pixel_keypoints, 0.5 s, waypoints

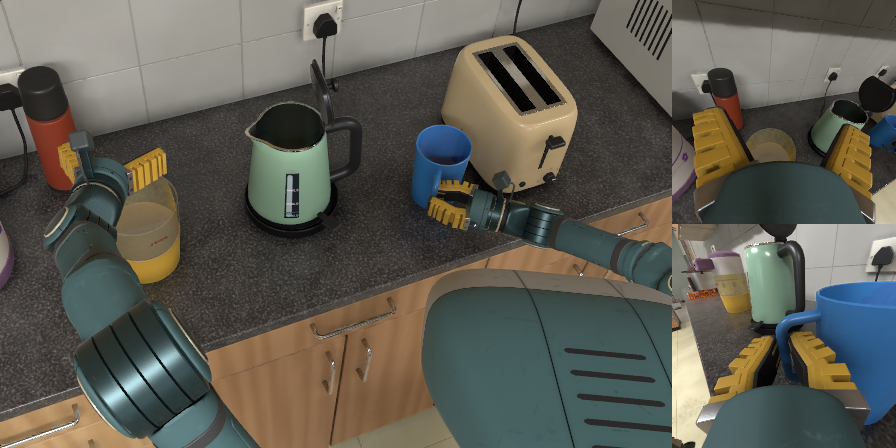R 183 -47 1476, -96 -26 13, 29 -80 53, 8. L -313 -101 1146, 0 -61 79, 100 6 4, 87. Camera 1219, 7 -61 -79

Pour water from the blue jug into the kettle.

R662485500596473499601448502 L260467500320396500241389500
